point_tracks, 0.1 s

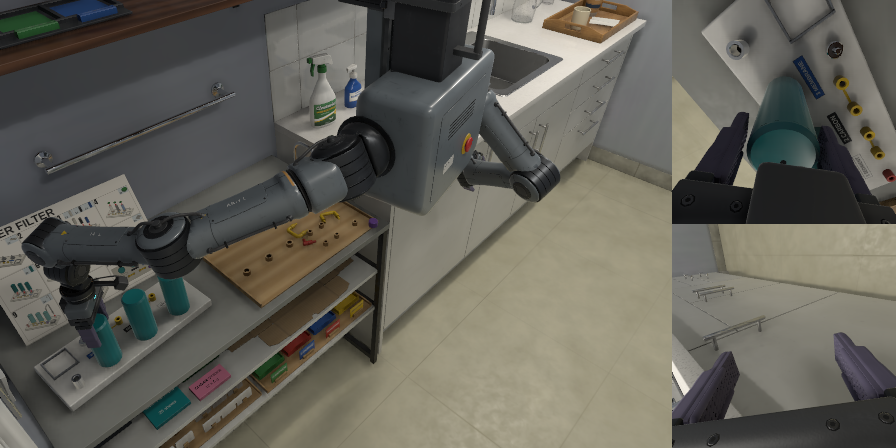R 488 -172 1819, 43 16 89, -36 93 1, 94. L -558 246 1217, 0 76 65, -11 -65 75, 68. Base. Camera 1118, 0 -76 -65
0: (467.7, 164.9, 1.712)
1: (480.5, 158.5, 1.818)
2: (468.5, 188.9, 1.819)
10: (80.0, 293.9, 1.139)
11: (100.7, 313.6, 1.250)
12: (91.9, 343.8, 1.184)
base: (0.000, 0.000, 0.000)

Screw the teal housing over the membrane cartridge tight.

0: (467.7, 165.0, 1.712)
1: (480.5, 158.6, 1.818)
2: (468.5, 188.9, 1.819)
10: (79.9, 293.6, 1.138)
11: (100.5, 313.8, 1.249)
12: (91.9, 343.0, 1.184)
